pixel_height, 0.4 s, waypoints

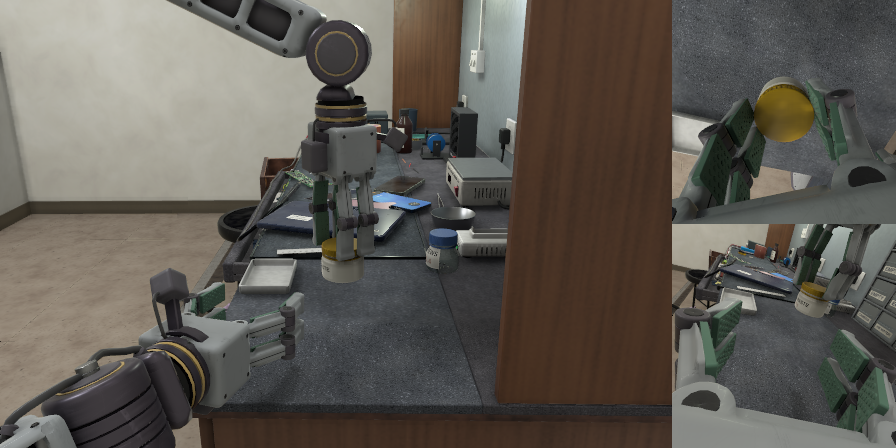R -93 283 562, 32 9 94, 95 0 -32, 84. L 5 245 701, 0 100 1, 48 1 -88, 52. Camera 356, 0 31 95, 100 2 0

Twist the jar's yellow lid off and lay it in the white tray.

R254312073 L280246128499500501490
